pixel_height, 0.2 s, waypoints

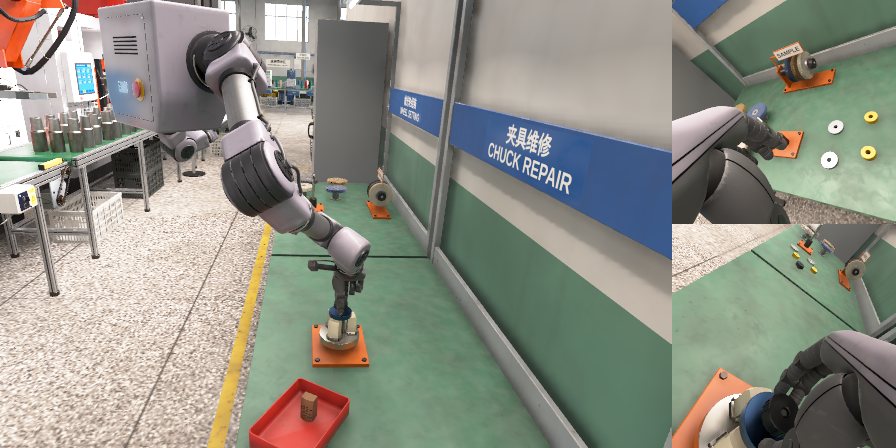R 37 556 954, 1 100 -1, 3 0 100, 39, tips 15 20 124, 23 74 125, 5 74 125, -11 40 66, -27 38 59. L -291 335 1783, 0 100 0, -69 0 -72, 96, tips 15 12 123, 26 -105 124, 5 -106 125, -16 -106 122, -40 -102 103. Base. Camera 685, 2 34 94, 100 -4 0

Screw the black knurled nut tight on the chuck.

R340302131500450501501t500500500i500499500m500499500r500500499l500500499 L262151351500500500500 B500500500
